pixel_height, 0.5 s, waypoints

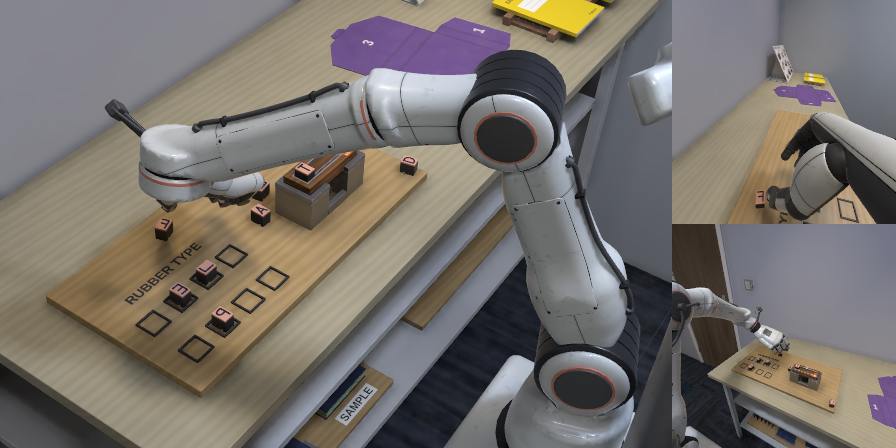R -171 994 1171, -34 88 34, 65 -4 76, 32, tips 21 30 176, 21 104 178, 9 61 105, -14 57 94, -30 56 84. Base. Camera 1106, 3 67 74, 100 -4 0

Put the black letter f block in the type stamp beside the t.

R163203093501461503501t500499500i500500500m500500500r500500500l500500500 B500500500
